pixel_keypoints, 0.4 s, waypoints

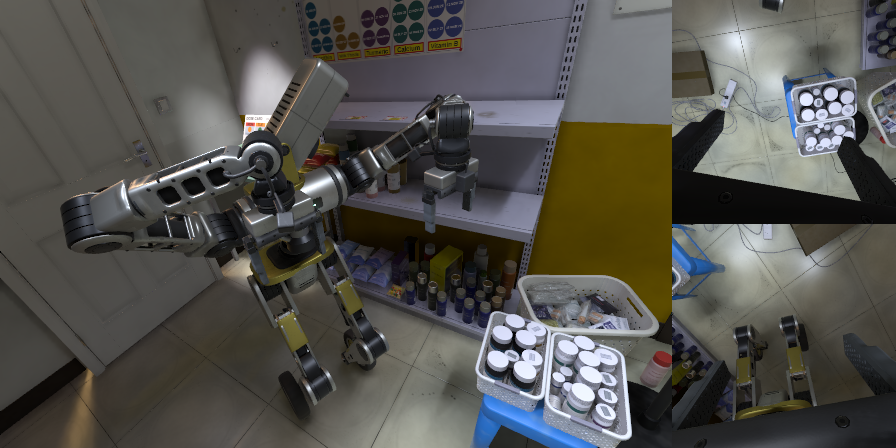R -79 69 587, 15 83 53, -83 40 -39, 110. L 252 -19 703, 15 83 53, 82 -40 40, 110. Base. Camera 1448, -15 -83 -53

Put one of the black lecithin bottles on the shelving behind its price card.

R440471500 L614411500631470500591504500 B517500526
